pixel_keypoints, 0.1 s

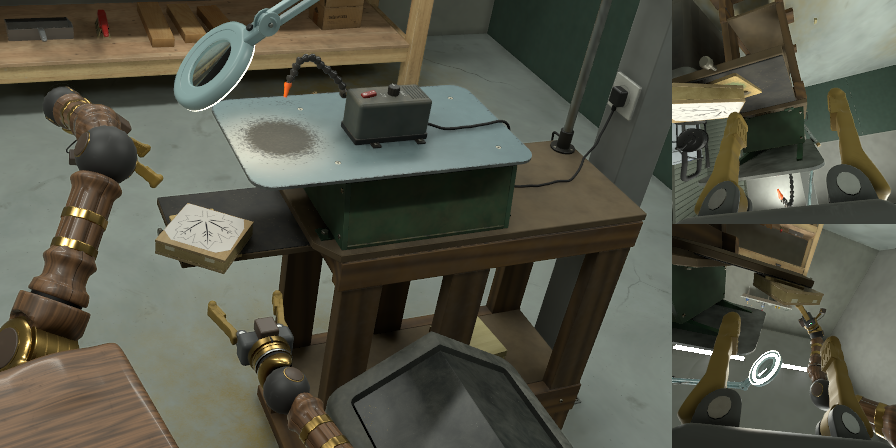R -154 139 1553, -37 -56 74, -92 12 -37, 100. L -369 -117 1788, 61 46 64, -36 -56 74, 100. Camera 1047, 12 -82 -57

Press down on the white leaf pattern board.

done
